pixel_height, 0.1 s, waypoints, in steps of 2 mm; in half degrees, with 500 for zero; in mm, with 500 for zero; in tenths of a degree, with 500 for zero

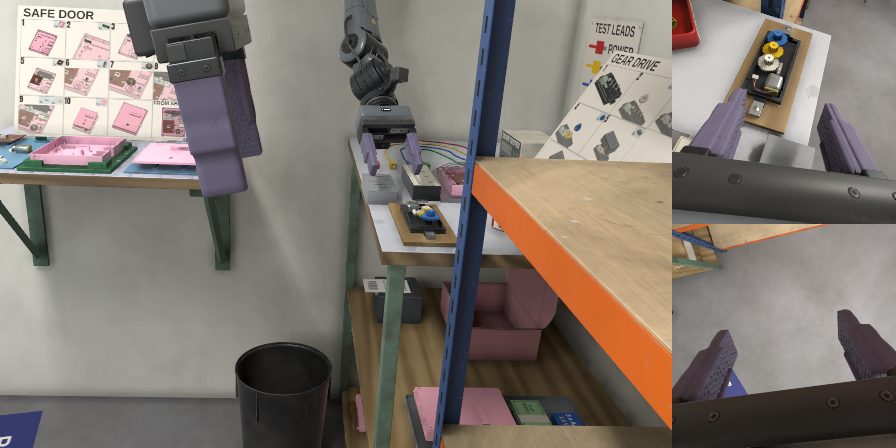R -68 110 442, 20 98 -1, 2 -1 -100, 94. L 113 263 1051, 18 56 -81, -98 1 -21, 67. Base. Camera 1136, 2 34 94, 100 -5 0

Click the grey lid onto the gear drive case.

R232156513 L381162431500518501500 B500500500
